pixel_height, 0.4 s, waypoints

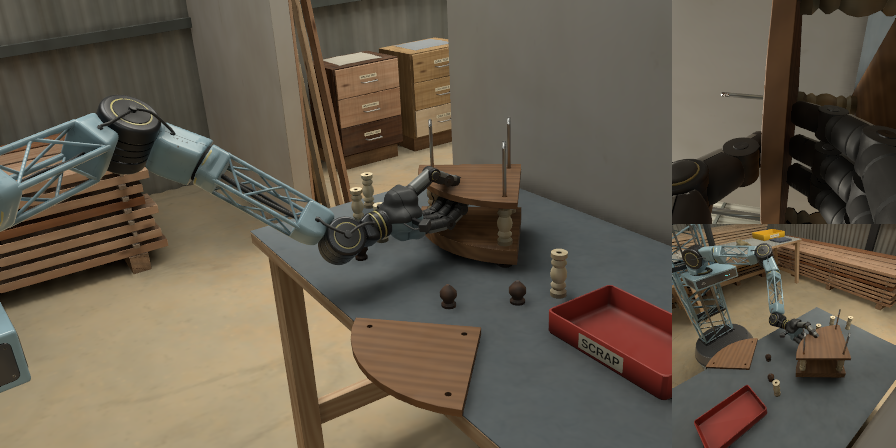R 194 541 1394, 87 -12 48, 11 99 6, 9, tips 0 -20 175, 30 13 178, 0 13 177, -30 13 177. Base. Camera 684, -4 39 92, 99 10 0

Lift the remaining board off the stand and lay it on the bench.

R451179166500500500491t500520491i500488496m500490496r500489496 B500500500
